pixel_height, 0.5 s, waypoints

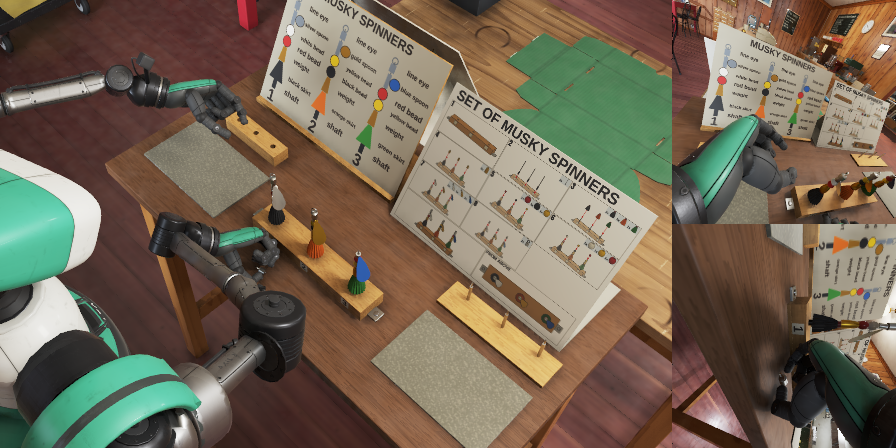R -120 1179 772, 60 70 -40, 56 0 83, 11, tips 17 29 106, 18 65 107, 7 44 74, -10 40 66, -22 39 59. L -188 1002 991, 68 50 -54, -63 1 -78, 17, tips 15 -24 124, 15 -70 125, 6 -43 74, -10 -40 66, -21 -39 60. Base. Camera 1181, 0 80 60, 100 -1 0

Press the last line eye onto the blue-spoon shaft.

R268273001500500500490t501505501i501491501m500500500r500500500l500500500 L232124179t500499500i500500500m500500499r500499499l500500500 B500500500
